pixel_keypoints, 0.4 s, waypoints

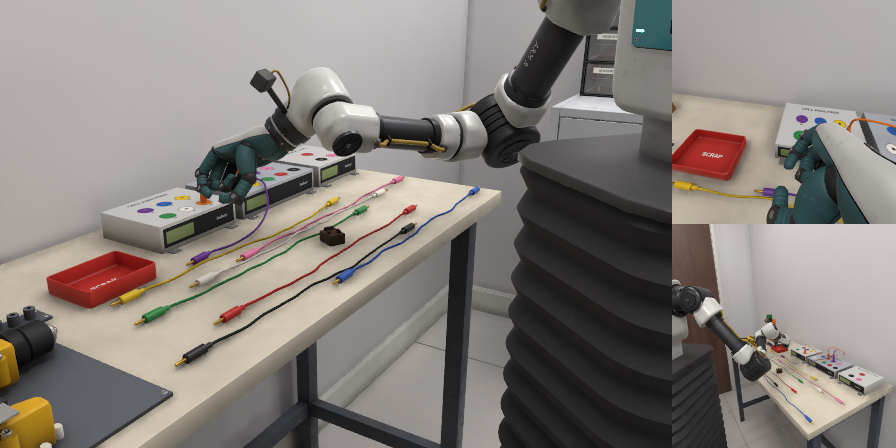R -182 -31 990, -38 92 -11, -76 -24 60, 10, tips 17 29 107, 17 65 108, 6 43 74, -10 40 66, -21 39 60. Base. Camera 390, -1 -94 -33

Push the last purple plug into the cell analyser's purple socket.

R394394524379507526365501523t500500500i501499500m500500500r500500500l500500499 B500500500
